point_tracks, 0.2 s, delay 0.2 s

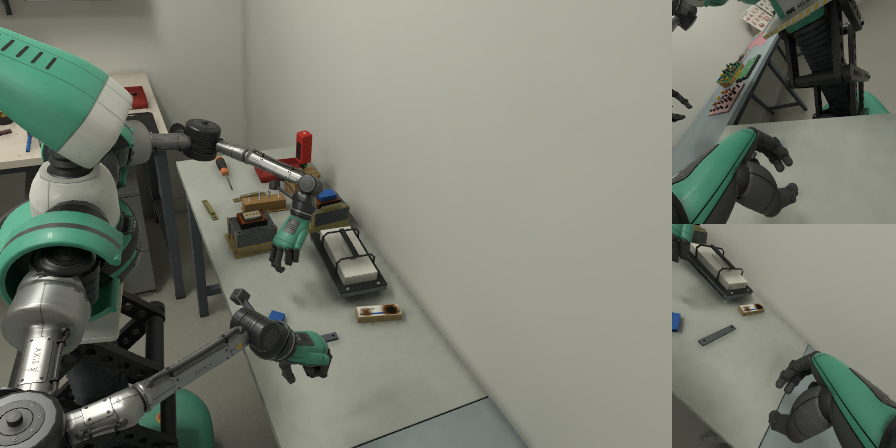R -65 285 978, -9 80 60, 84 -27 48, 30, tips 15 25 124, 24 69 126, 6 70 125, -10 40 66, -22 39 59. L -140 103 1368, -8 79 61, 46 -51 73, 22, tips 15 -29 124, 24 -66 125, 7 -66 125, -10 -40 66, -21 -39 59. Base. Camera 1005, 8 -80 -59
0: (304.3, 329.3, 0.907)
1: (289.7, 377.0, 0.966)
2: (312.3, 366.5, 0.990)
3: (0.015, 0.025, 0.124)
4: (0.024, 0.069, 0.126)
5: (0.006, 0.070, 0.125)
6: (-0.010, 0.040, 0.066)
7: (-0.022, 0.039, 0.059)
10: (283.5, 226.0, 1.295)
11: (286.8, 257.0, 1.383)
12: (278.5, 265.9, 1.353)
13: (0.015, -0.029, 0.124)
14: (0.024, -0.066, 0.125)
15: (0.007, -0.066, 0.125)
16: (-0.010, -0.040, 0.066)
17: (-0.021, -0.039, 0.059)
base: (0.000, 0.000, 0.000)

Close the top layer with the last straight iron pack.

0: (304.3, 329.6, 0.907)
1: (289.6, 377.2, 0.967)
2: (312.3, 366.6, 0.990)
3: (0.015, 0.025, 0.125)
5: (0.006, 0.069, 0.125)
10: (302.8, 253.5, 1.229)
11: (302.2, 281.8, 1.322)
12: (299.4, 294.9, 1.286)
13: (0.015, -0.026, 0.124)
14: (0.024, -0.068, 0.125)
15: (0.007, -0.068, 0.125)
17: (-0.021, -0.039, 0.060)
